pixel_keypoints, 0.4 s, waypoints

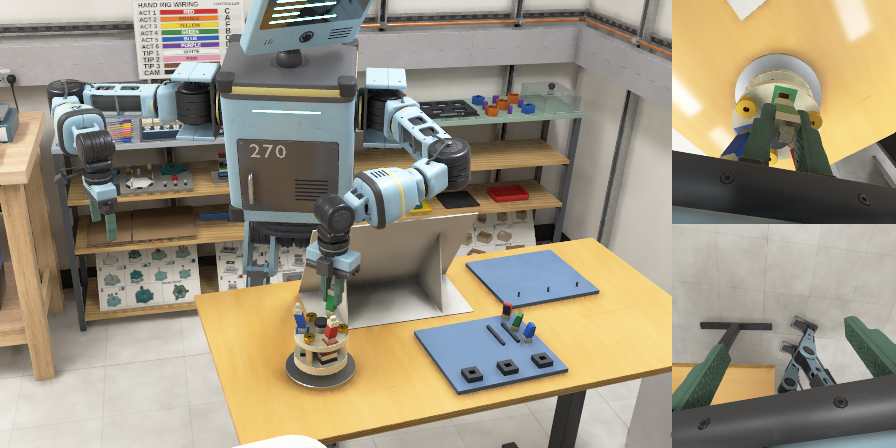R -567 5 1851, -4 89 45, -55 -39 74, 110. L -8 163 1686, -2 89 45, 85 25 -46, 19. Base. Camera 1074, 2 -89 -45

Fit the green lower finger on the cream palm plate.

R264434500 L496543503502616504490610502
